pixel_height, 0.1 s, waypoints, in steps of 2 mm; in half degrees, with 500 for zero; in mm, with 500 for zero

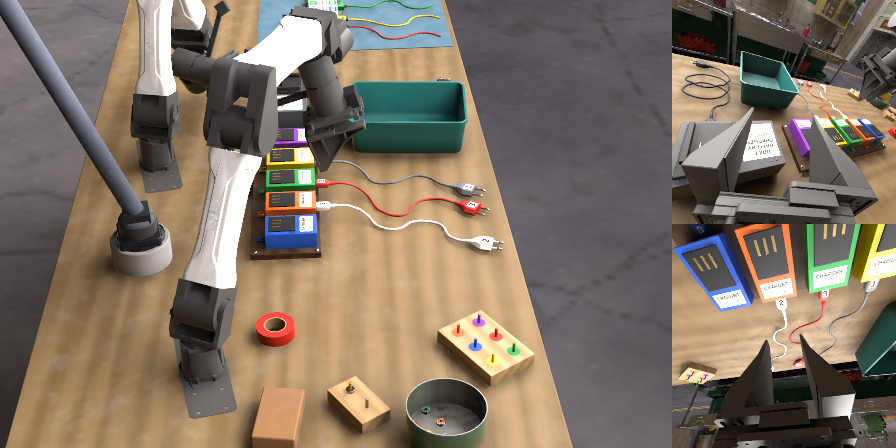R -47 1007 1630, 28 96 0, -3 1 100, 40. L -159 1001 1965, 92 14 -36, -33 -15 -93, 75. Camera 1950, -1 57 82, 100 2 0

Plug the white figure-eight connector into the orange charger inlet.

done
